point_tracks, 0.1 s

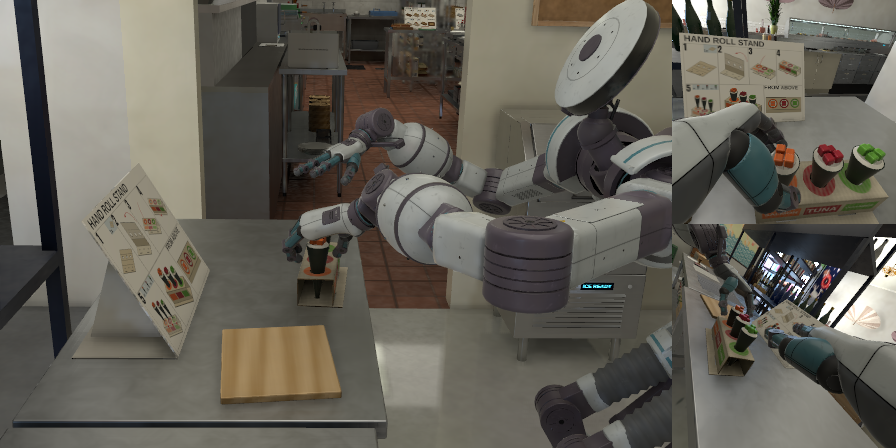R -11 -75 1886, -30 96 -1, -59 -19 -79, 59, tips 89 108 107, 47 180 116, 8 194 121. L -39 57 1568, -11 58 81, 99 3 12, 64, tips 21 -16 153, 30 -100 154, 5 -100 154. Base. Camera 660, 2 -95 -31
0: (344.3, 149.6, 1.888)
1: (339.4, 197.4, 1.917)
2: (321.4, 190.6, 1.855)
3: (0.089, 0.108, 0.107)
4: (0.047, 0.180, 0.116)
5: (0.008, 0.194, 0.121)
10: (322.3, 216.9, 1.471)
11: (336.2, 250.2, 1.573)
12: (297.3, 249.3, 1.563)
13: (0.021, -0.016, 0.153)
14: (0.030, -0.100, 0.154)
15: (0.005, -0.100, 0.154)
base: (0.000, 0.000, 0.000)

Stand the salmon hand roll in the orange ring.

0: (344.5, 149.4, 1.887)
1: (339.6, 197.2, 1.916)
2: (321.5, 190.4, 1.855)
4: (0.047, 0.181, 0.115)
10: (324.6, 204.1, 1.439)
11: (338.6, 238.8, 1.541)
12: (298.9, 237.8, 1.531)
13: (0.022, -0.016, 0.153)
15: (0.005, -0.099, 0.154)
